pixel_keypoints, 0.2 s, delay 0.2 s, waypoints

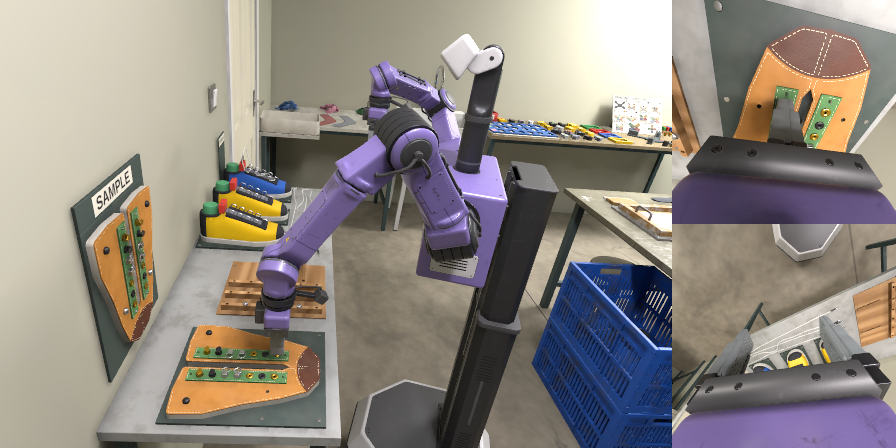R 123 -250 1376, -8 89 45, -25 42 -87, 94. L -127 268 933, -8 89 45, 4 45 -89, 0. Base. Camera 707, 8 -89 -45

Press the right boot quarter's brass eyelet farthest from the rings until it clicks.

R542325500 L442627509440700506441686511 B500500500
